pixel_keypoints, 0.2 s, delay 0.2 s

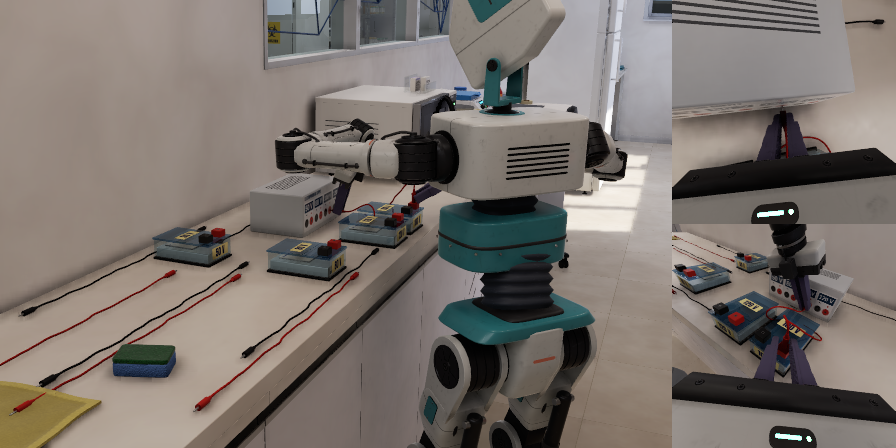R 228 -76 2261, -86 50 3, -13 -27 96, 20. L 9 -45 2304, -21 76 62, 36 -53 77, 10. Base. Camera 1538, 1 -96 -27

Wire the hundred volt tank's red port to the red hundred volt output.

R626407497 L510425500502472499500478502 B500500500
